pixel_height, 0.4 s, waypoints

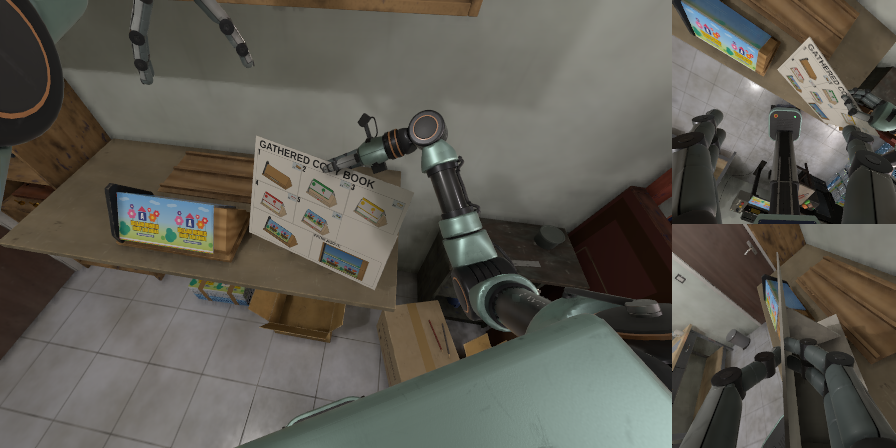R -16 439 507, -86 50 11, 39 49 78, 0, tips 0 -6 144, 12 6 146, -12 8 146. L -214 183 452, 0 100 0, 95 0 31, 126, tips 0 75 145, 12 -74 147, -12 -74 147. Base. Camera 771, 0 79 61, 100 0 0

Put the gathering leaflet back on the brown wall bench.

R307178320499465500500t500528481i500477487m500475486 L196063588 B500500500
